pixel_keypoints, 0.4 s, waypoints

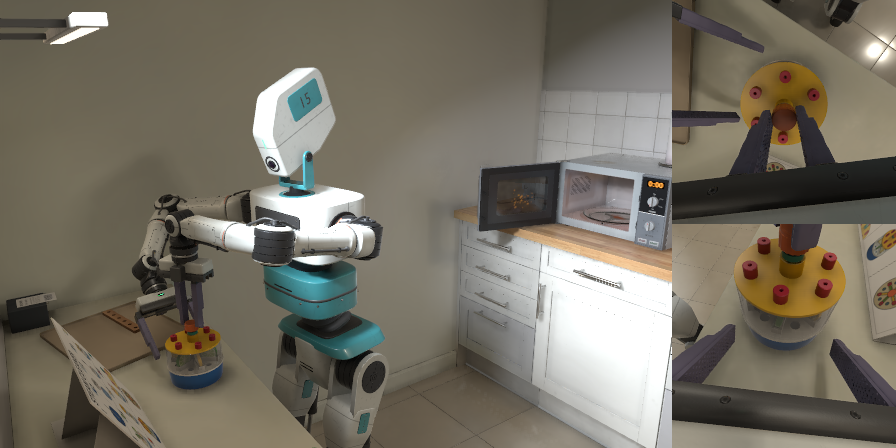R -421 329 1511, 50 78 -38, -78 22 -58, 128. L -370 247 1426, 3 96 27, 94 7 -34, 32. Base. Camera 778, -3 -96 -27

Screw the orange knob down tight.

R329629499371669502321696496 L351576501357644500355639500 B500500500
